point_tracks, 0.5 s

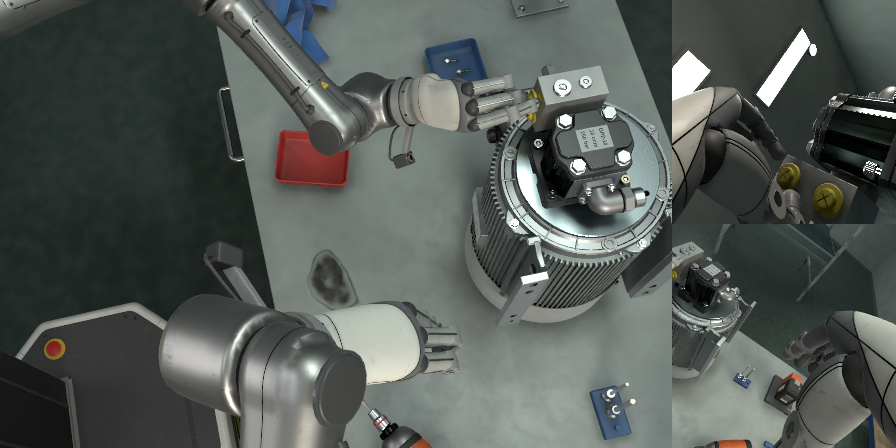R 34 119 822, 4 33 94, 98 -22 4, 104, tips 9 -10 133, 25 112 135, 7 113 135, -11 113 131. L 247 -158 1121, 98 -20 2, -8 -27 96, 19, tips 16 -26 122, 17 -75 124, 6 -47 80, -11 -43 71. Camera 1492, -4 -33 -94
0: (372.4, 322.8, 0.709)
1: (306.7, 366.5, 0.820)
2: (436.8, 336.5, 0.825)
3: (0.009, -0.010, 0.133)
4: (0.025, 0.112, 0.135)
5: (0.007, 0.113, 0.135)
6: (-0.011, 0.113, 0.131)
10: (437.8, 116.4, 1.118)
11: (526.4, 96.1, 1.140)
12: (535.3, 100.2, 1.102)
13: (0.016, -0.026, 0.122)
14: (0.017, -0.075, 0.124)
15: (0.006, -0.047, 0.080)
16: (-0.011, -0.043, 0.071)

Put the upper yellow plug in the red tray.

0: (372.3, 322.8, 0.709)
1: (306.7, 366.6, 0.820)
2: (436.8, 336.5, 0.824)
10: (441.6, 114.6, 1.117)
11: (530.0, 93.7, 1.139)
12: (539.4, 100.2, 1.103)
14: (0.017, -0.075, 0.123)
